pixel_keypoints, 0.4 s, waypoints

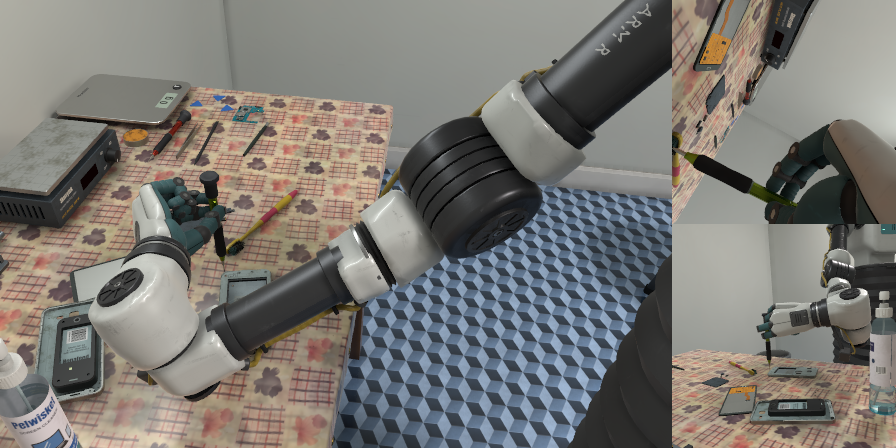R -154 -18 712, 54 -37 76, -83 -37 41, 4, tips 15 37 124, 24 57 125, 6 57 125, -10 37 58, -21 40 53. Camera 577, 1 -76 -65

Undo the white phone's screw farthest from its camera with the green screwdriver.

R297537502381484504369475501t503527488i498487495m499485492r500500500l500500500
